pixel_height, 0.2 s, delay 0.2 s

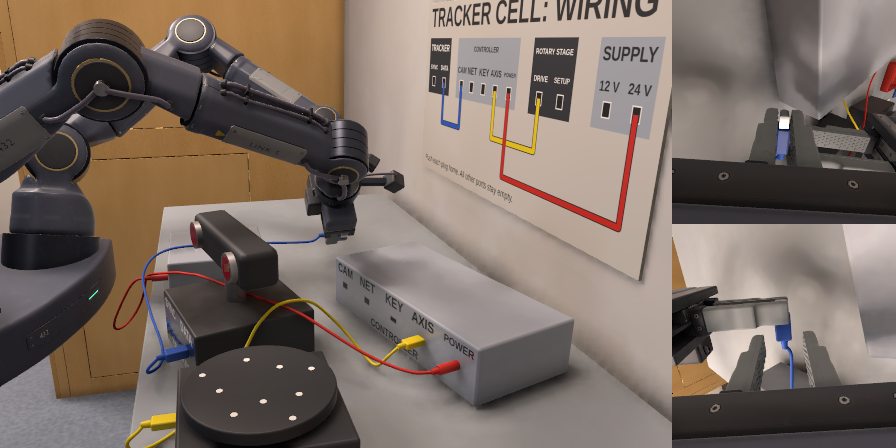R -11 303 936, -9 71 70, 17 71 -69, 34. L 9 321 967, 16 71 -69, 16 -71 -69, 11. Base. Camera 415, 0 30 95, 100 0 0

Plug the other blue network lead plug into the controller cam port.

R327232095500500500500 L340230094500500500489
